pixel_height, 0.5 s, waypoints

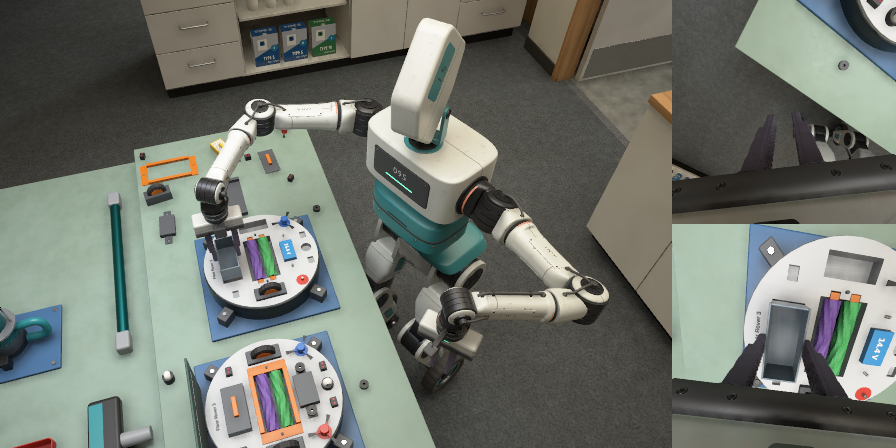R -324 1293 975, 0 100 0, 96 0 29, 55. L 237 1232 599, 0 100 0, -86 0 52, 25. Base. Camera 1440, -1 77 64, 100 1 0

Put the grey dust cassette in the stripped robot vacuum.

R226254137500500500494 L440363208500500500500 B500500500
